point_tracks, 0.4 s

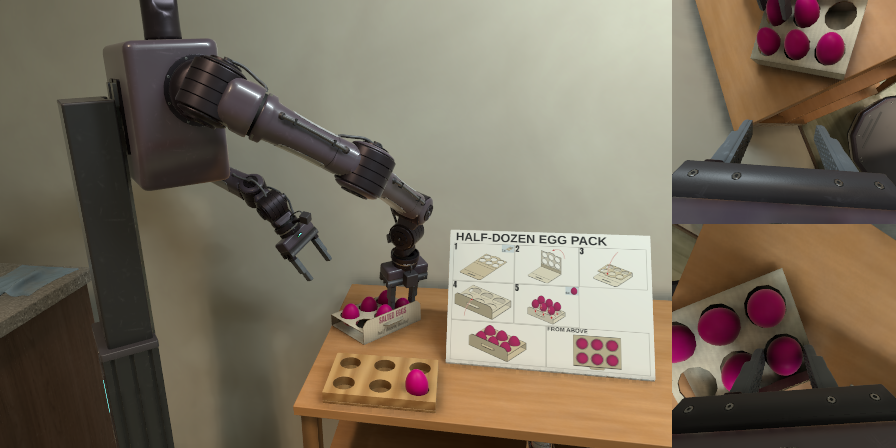R 169 201 1400, 0 87 50, 93 -18 31, 47. L -50 116 1476, 57 78 25, -58 60 -55, 74. Base. Camera 677, -5 -95 -31
0: (403.4, 262.2, 1.340)
1: (388.9, 303.9, 1.390)
2: (412.0, 298.0, 1.411)
10: (290.7, 231.1, 1.446)
11: (306.2, 276.9, 1.450)
12: (326.9, 254.7, 1.502)
base: (0.000, 0.000, 0.000)

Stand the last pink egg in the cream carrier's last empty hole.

0: (403.8, 244.5, 1.302)
1: (389.2, 287.2, 1.356)
2: (413.9, 282.1, 1.371)
10: (290.6, 231.1, 1.446)
11: (306.1, 276.9, 1.450)
12: (326.9, 254.7, 1.502)
